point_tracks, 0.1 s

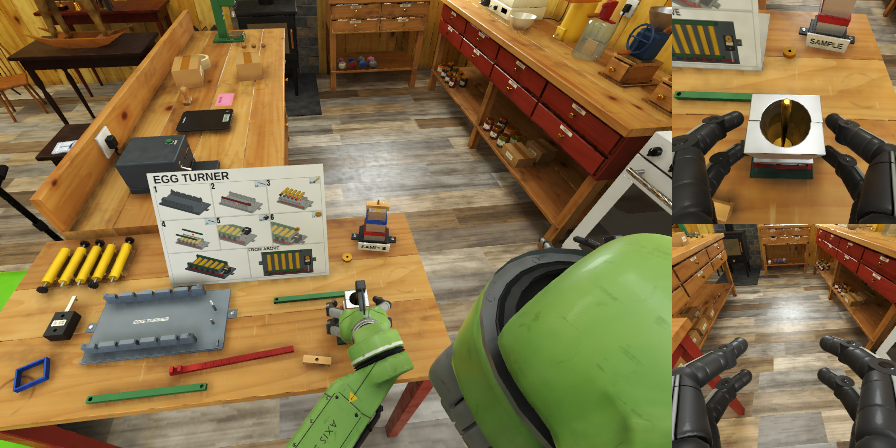R 544 58 769, -5 -38 92, 100 -4 4, 69, tips 18 -43 146, 18 43 146, -18 43 146, -18 -42 146. L 45 192 703, -7 0 100, 99 -9 7, 79, tips 18 48 147, 18 -47 147, -18 -48 146, -18 47 146. Base. Camera 732, 0 -68 -73
0: (599.3, 272.5, 0.658)
1: (540.8, 247.5, 0.767)
2: (576.3, 245.9, 0.771)
3: (0.018, -0.043, 0.146)
4: (0.018, 0.043, 0.146)
5: (-0.018, 0.043, 0.146)
6: (-0.018, -0.042, 0.146)
10: (363.9, 327.5, 0.583)
11: (377.0, 307.1, 0.706)
12: (333.0, 311.9, 0.699)
13: (0.018, 0.048, 0.147)
14: (0.018, -0.047, 0.147)
15: (-0.018, -0.048, 0.146)
16: (-0.018, 0.047, 0.146)
base: (0.000, 0.000, 0.000)

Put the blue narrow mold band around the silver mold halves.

0: (599.6, 272.7, 0.657)
1: (540.9, 247.6, 0.766)
2: (576.5, 246.0, 0.770)
6: (-0.018, -0.043, 0.146)
10: (367.1, 325.9, 0.547)
11: (380.1, 304.6, 0.670)
12: (333.4, 310.1, 0.663)
14: (0.018, -0.048, 0.147)
16: (-0.018, 0.048, 0.146)
